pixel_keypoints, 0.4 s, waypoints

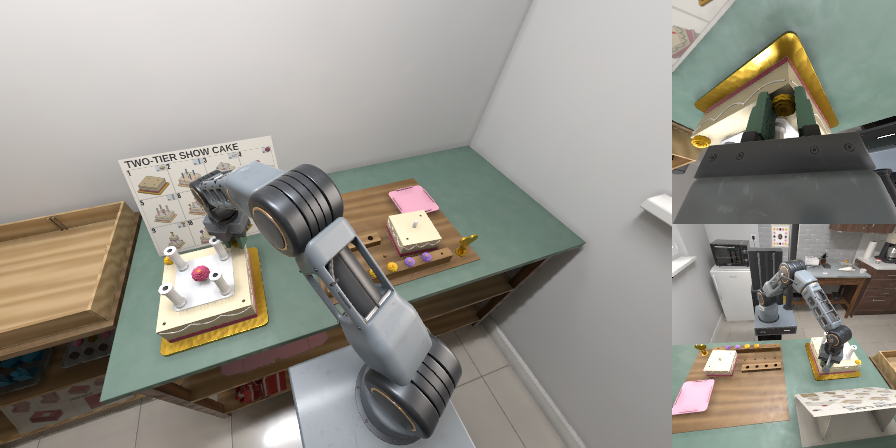R -281 47 728, 0 67 75, 100 5 -5, 27. Base. Camera 682, 0 -66 -75

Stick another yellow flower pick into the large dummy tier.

R387481506394525505407526506
